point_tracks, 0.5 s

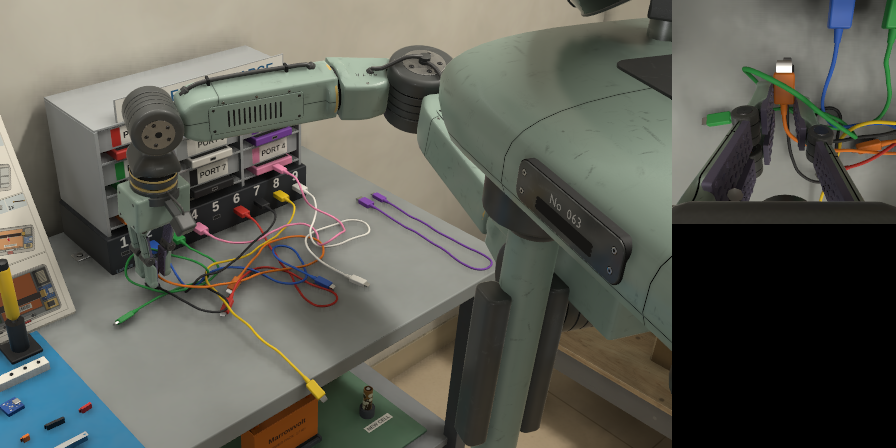R -262 62 1202, -12 79 61, 74 -34 58, 16. Base. Camera 737, 2 -85 -52
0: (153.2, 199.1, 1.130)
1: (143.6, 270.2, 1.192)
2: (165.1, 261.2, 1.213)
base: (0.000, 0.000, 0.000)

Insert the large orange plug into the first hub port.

0: (138.5, 188.9, 1.155)
1: (133.9, 257.0, 1.222)
2: (145.9, 252.1, 1.234)
